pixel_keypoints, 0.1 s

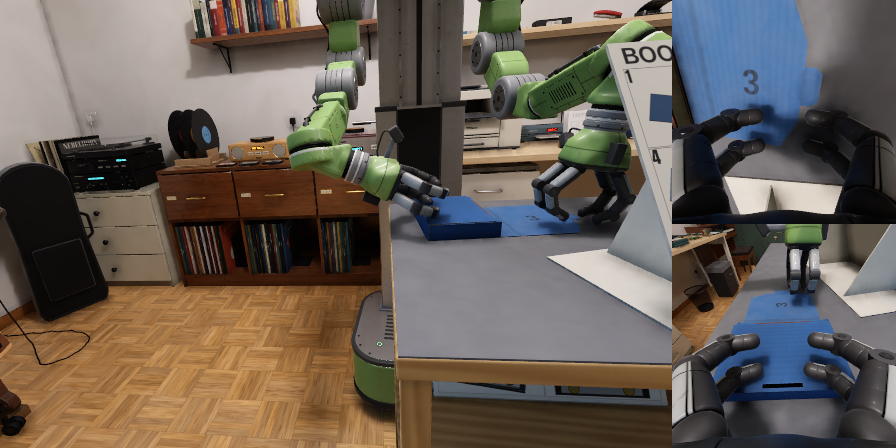R 191 -46 634, 94 34 6, -6 34 -94, 47, tips 18 -31 131, 18 31 131, -18 29 130, -18 -32 130. L 401 -8 593, -10 93 36, 100 9 2, 40, tips 18 28 130, 18 -28 130, -18 -28 130, -18 28 131. Base. Camera 229, -7 -94 -33

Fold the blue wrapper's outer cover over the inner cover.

R543433505600460502608474511t500500500i500500500m500507503r500502501 L758394500751502494718498498t500500500i500500500m500500500r500501500 B500500500
